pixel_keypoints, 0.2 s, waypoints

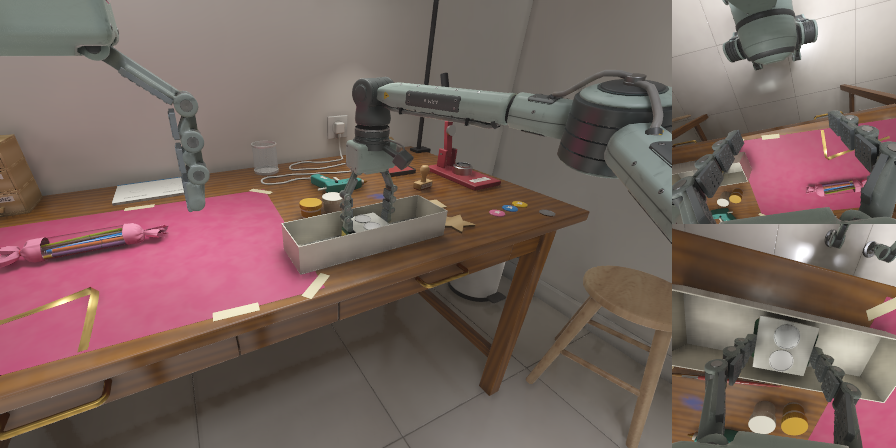R 66 -11 670, 0 89 46, -90 20 -39, 79. L -168 -1 229, 0 88 47, -90 20 -39, 116. Camera 358, 0 -89 -47

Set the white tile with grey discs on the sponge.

R532413506548489503511502507 L189202499
